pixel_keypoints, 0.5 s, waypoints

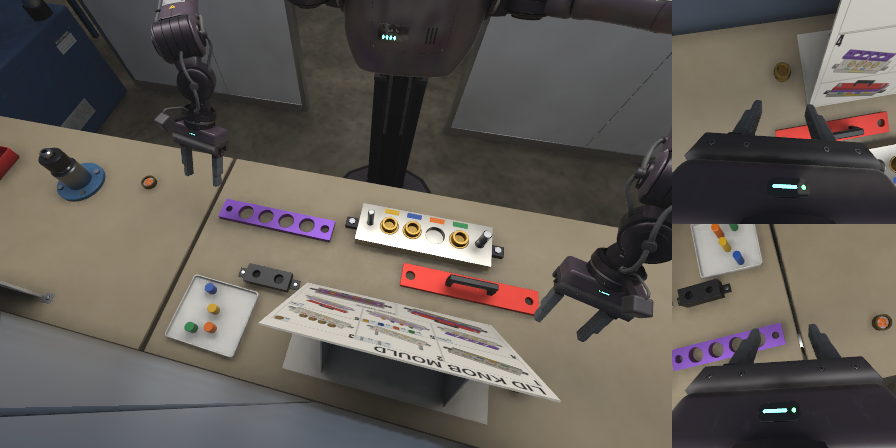R -311 -114 780, -17 82 55, -91 -34 22, 69. L 400 176 590, -18 78 60, -88 -40 25, 62. Base. Camera 767, -4 -47 -88

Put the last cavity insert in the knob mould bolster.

R364351501 L751674514680697526723748514 B500500500
